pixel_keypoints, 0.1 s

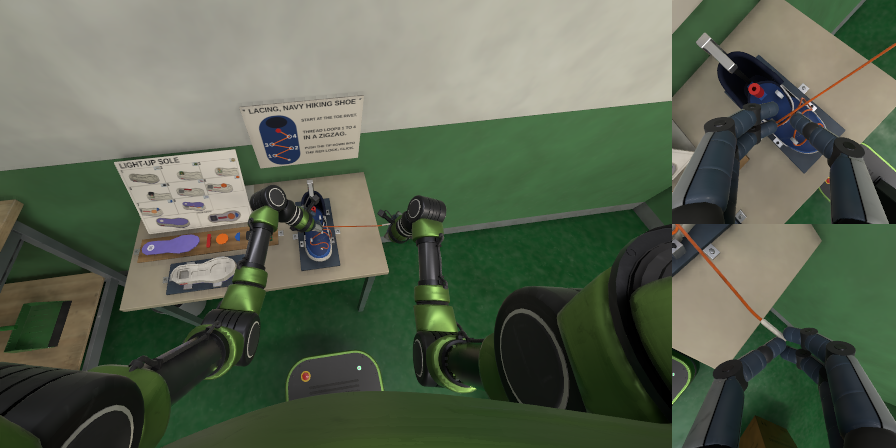R 193 4 946, -1 -10 100, 55 -83 -8, 0, tips 0 -7 145, 12 8 146, -12 2 145. L -75 -15 949, 24 0 97, 72 67 -18, 13, tips 0 16 145, 12 -15 147, -12 -15 147. Base. Head -8 60. Camera 1003, 0 -50 -87

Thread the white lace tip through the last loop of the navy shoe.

R569506496558504496562497496t500506498i500492496m500498499 L465489498481495499476488497t500500500i500500500m500500500 B500500500
